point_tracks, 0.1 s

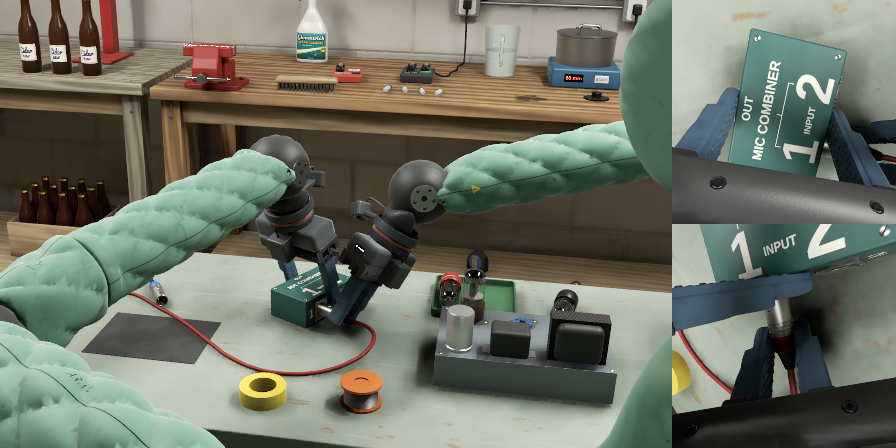R 10 130 1200, -51 84 20, 57 15 81, 17. L -36 88 1253, 21 79 58, 77 23 -59, 70. Camera 578, 1 -93 -36
0: (386.2, 244.6, 1.175)
1: (334.7, 313.9, 1.184)
2: (349.5, 315.5, 1.215)
10: (291.6, 218.6, 1.184)
11: (334.2, 290.9, 1.227)
12: (288.4, 274.4, 1.280)

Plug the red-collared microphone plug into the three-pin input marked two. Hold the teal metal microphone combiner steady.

0: (391.2, 245.8, 1.171)
1: (343.5, 316.2, 1.187)
2: (351.5, 317.0, 1.203)
10: (290.5, 218.6, 1.185)
11: (330.0, 290.0, 1.231)
12: (289.6, 274.9, 1.278)
